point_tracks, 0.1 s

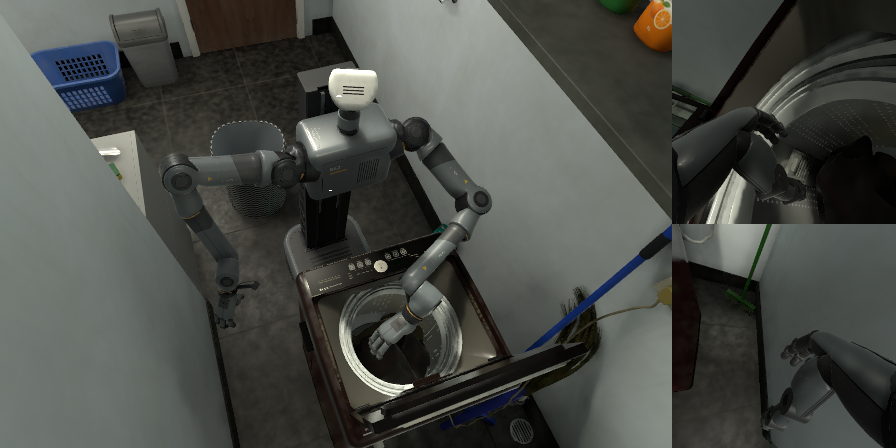R -352 304 1427, 3 25 97, -34 91 -23, 83, tips 17 -3 124, 28 96 125, 6 96 125, -17 96 121. L 157 372 1283, -6 69 73, 85 -35 40, 73, tips 17 -2 124, 28 -91 124, 6 -91 125, -17 -91 121. Base. Camera 2153, 5 -49 -87
0: (225.1, 307.7, 1.311)
1: (240.8, 295.5, 1.438)
2: (229.3, 323.5, 1.415)
3: (0.017, -0.003, 0.124)
4: (0.028, 0.096, 0.125)
5: (0.006, 0.096, 0.125)
6: (-0.017, 0.096, 0.121)
10: (390.6, 321.0, 1.196)
11: (396.1, 333.7, 1.301)
12: (372.6, 347.2, 1.264)
13: (0.017, -0.002, 0.124)
14: (0.028, -0.091, 0.124)
15: (0.006, -0.091, 0.125)
16: (-0.017, -0.091, 0.121)
base: (0.000, 0.000, 0.000)

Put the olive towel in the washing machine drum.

10: (390.6, 321.1, 1.196)
11: (396.2, 333.7, 1.301)
12: (372.7, 347.3, 1.264)
13: (0.017, -0.001, 0.124)
14: (0.028, -0.092, 0.124)
